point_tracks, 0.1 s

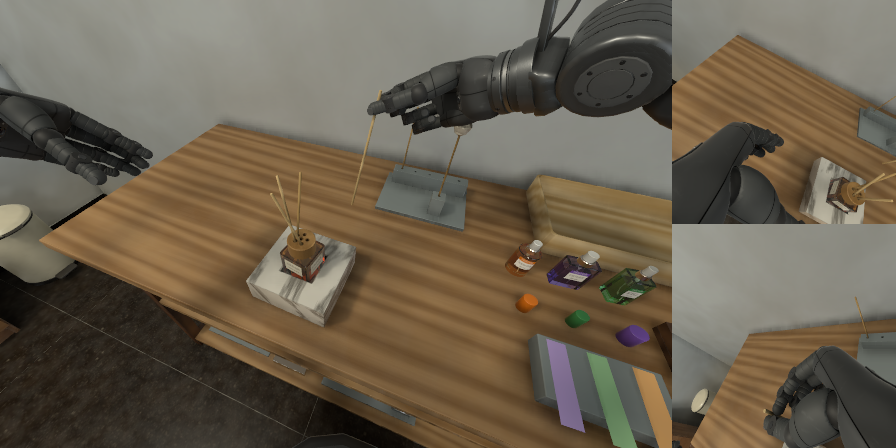R 59 -157 354, -93 23 30, 15 -51 85, 0, tips 18 27 125, 20 39 114, 5 34 93, -10 40 66, -21 40 59. L -268 -75 328, 75 50 42, 22 41 -88, 96, tips 15 12 123, 21 -106 124, 4 -106 125, -13 -107 122, -28 -104 102. Base. Head -4 36. Camera 458, 1 -69 -72
0: (475.5, 70.5, 0.318)
1: (378.6, 107.4, 0.345)
2: (378.7, 105.5, 0.362)
3: (0.018, 0.027, 0.125)
4: (0.020, 0.039, 0.114)
5: (0.005, 0.034, 0.093)
6: (-0.010, 0.040, 0.066)
7: (-0.021, 0.040, 0.059)
10: (-5.4, 94.2, 0.277)
11: (92.4, 174.1, 0.277)
12: (140.0, 154.4, 0.379)
13: (0.015, 0.012, 0.123)
14: (0.021, -0.106, 0.124)
15: (0.004, -0.106, 0.125)
16: (-0.013, -0.107, 0.122)
17: (-0.028, -0.104, 0.102)
base: (0.000, 0.000, 0.000)
head: (-0.077, 0.632)

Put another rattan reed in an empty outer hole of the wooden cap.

0: (457.7, 82.0, 0.297)
1: (355.9, 120.7, 0.317)
2: (356.0, 117.5, 0.334)
3: (0.018, 0.032, 0.124)
4: (0.020, 0.036, 0.112)
5: (0.005, 0.034, 0.094)
10: (-6.0, 94.6, 0.277)
11: (91.9, 174.4, 0.276)
12: (139.6, 154.6, 0.379)
